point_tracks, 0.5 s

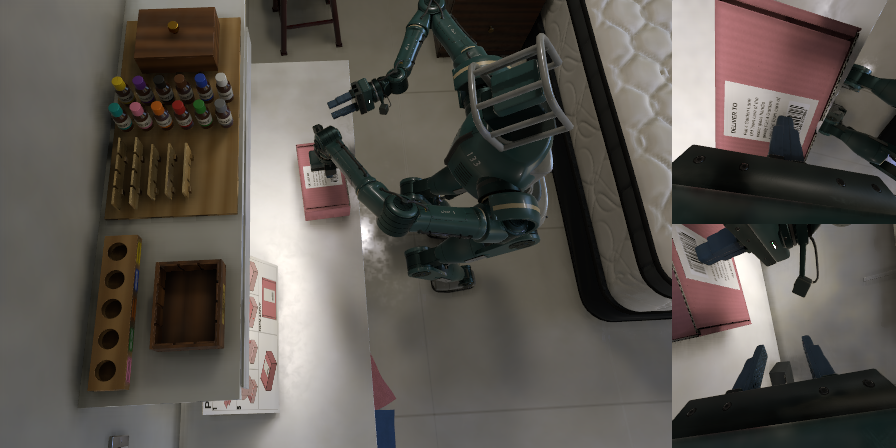R -7 -345 1551, -91 40 5, -19 -32 -93, 50. L -21 -156 1586, 0 35 94, 99 -14 5, 0. Base. Camera 1514, 1 -35 -93
0: (369.3, 92.3, 1.545)
1: (335.0, 114.7, 1.584)
2: (330.6, 102.7, 1.519)
10: (327.6, 154.1, 1.473)
11: (331.4, 172.0, 1.586)
12: (325.0, 172.9, 1.585)
base: (0.000, 0.000, 0.000)

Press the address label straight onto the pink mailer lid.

0: (369.3, 92.4, 1.545)
1: (335.0, 114.8, 1.584)
2: (330.5, 102.7, 1.519)
10: (334.6, 152.2, 1.470)
11: (338.0, 170.3, 1.583)
12: (331.6, 171.2, 1.582)
